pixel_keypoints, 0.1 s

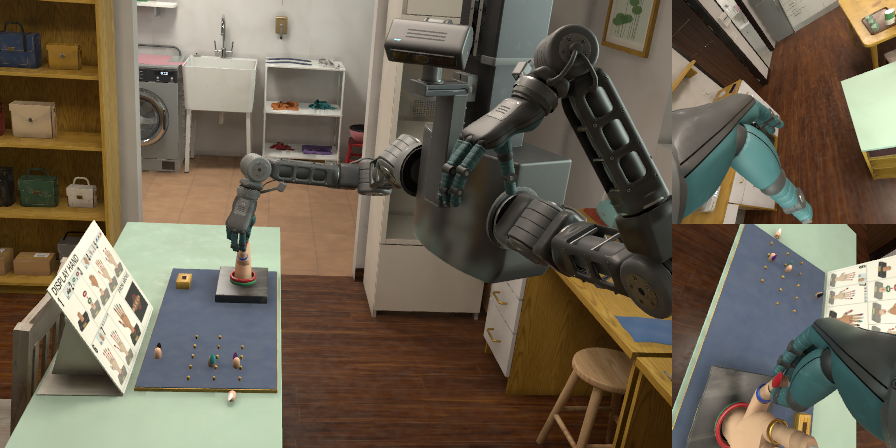R -260 56 2023, -11 72 69, -33 62 -71, 14, tips 15 31 124, 24 60 126, 7 61 125, -10 42 60. L 205 -48 1036, -7 93 35, 89 -10 44, 96, tips 15 12 123, 21 -106 124, 4 -106 125, -13 -107 122. Base. Camera 980, 7 -93 -35

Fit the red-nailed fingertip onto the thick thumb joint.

R408484502408527499405533505t501503500i500498499m499500500r500499502 L652326500 B500500500
